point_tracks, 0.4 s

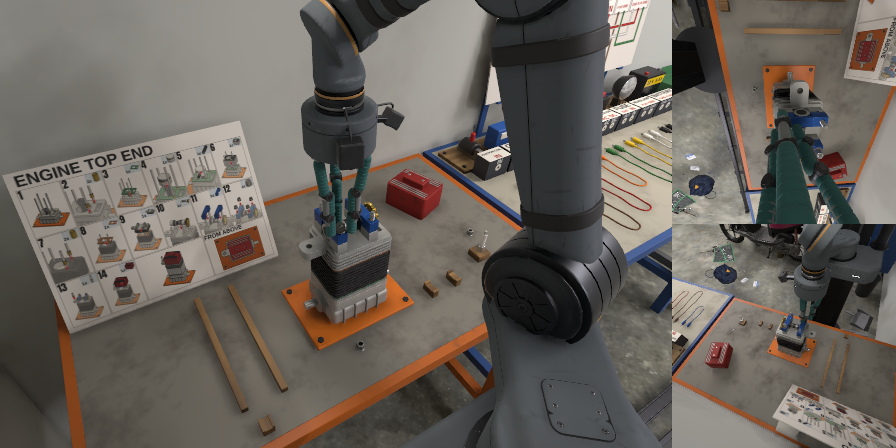R 6 -2 689, 1 76 64, -95 -19 24, 23. Base. Camera 684, 2 -76 -65
0: (338.6, 156.6, 0.612)
1: (351.8, 224.4, 0.684)
2: (326.1, 219.3, 0.694)
base: (0.000, 0.000, 0.000)

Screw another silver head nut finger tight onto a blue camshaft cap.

0: (338.8, 156.9, 0.611)
1: (345.1, 223.3, 0.686)
2: (333.0, 221.0, 0.691)
